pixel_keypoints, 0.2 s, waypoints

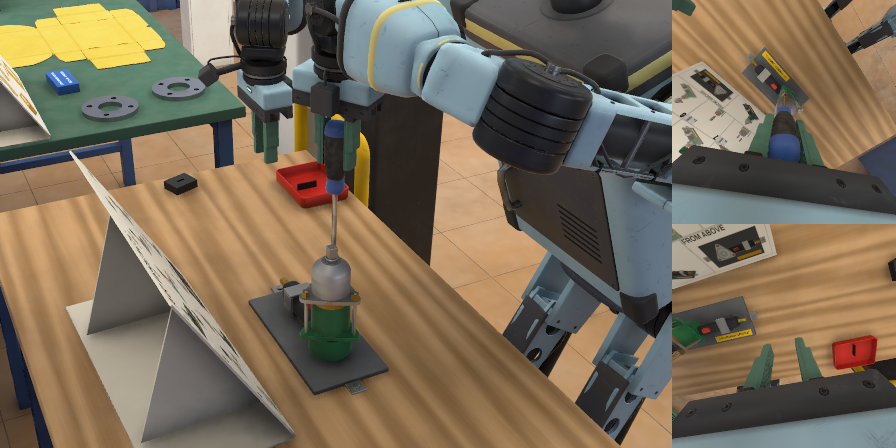R -111 -117 1432, -2 86 51, -45 -47 76, 31. L 1 -90 1205, -2 85 52, 87 27 -41, 29. Base. Camera 849, 2 -86 -51

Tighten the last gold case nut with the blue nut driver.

R427282499435398499422379499 L503280504502410505500400502 B501500500
